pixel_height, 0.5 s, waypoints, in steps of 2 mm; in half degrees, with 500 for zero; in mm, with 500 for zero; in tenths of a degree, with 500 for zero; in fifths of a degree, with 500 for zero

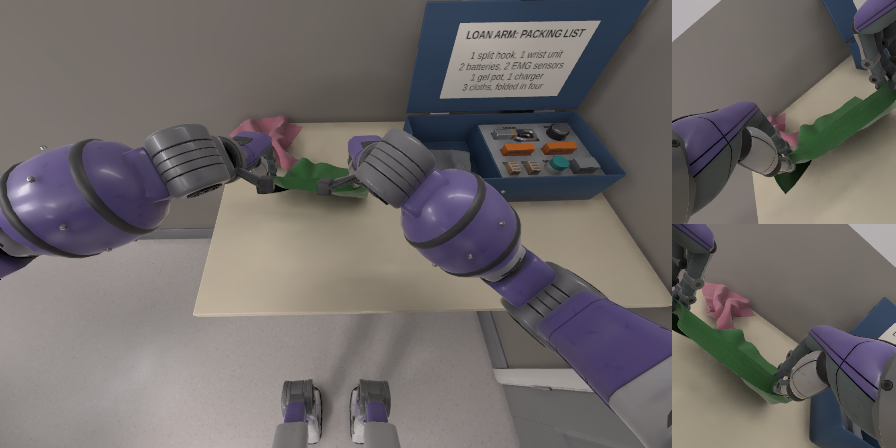R 42 397 333, -2 99 16, -7 -16 98, 0, tips 16 40 125, 23 54 126, 4 49 125, -13 47 122. L -135 395 338, 2 99 16, -14 16 -98, 0, tips 15 -38 126, 21 -53 126, 4 -52 126, -12 -47 122. Base. Head 0 60. Camera 1286, 0 87 50, 100 0 0

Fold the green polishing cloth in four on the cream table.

R362152477512499500500t501519492i498487495m501494497r500500500 L257152477512495499500t502477491i499514495m500506497r500500500
